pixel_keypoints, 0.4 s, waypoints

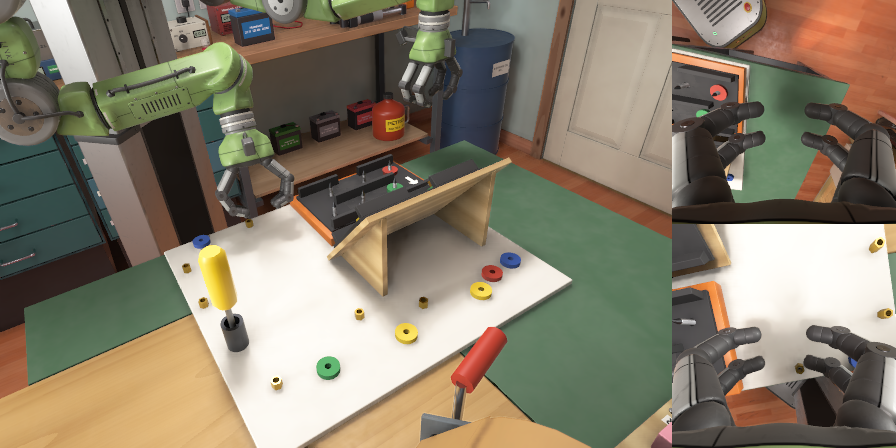R -135 -21 843, 22 95 22, -93 28 -25, 44, tips 18 -30 130, 18 30 131, -18 30 131, -18 -30 131. L 201 -260 985, 7 81 58, 75 -43 50, 39, tips 18 28 131, 18 -28 131, -18 -28 131, -18 28 131. Base. Camera 529, -7 -81 -59

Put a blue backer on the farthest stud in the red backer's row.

R352415496390505491352520489t500500501i500500500m500501500r500500500 L595230499600311498584322501t500500500i500500500m500500500r500501500 B500500500
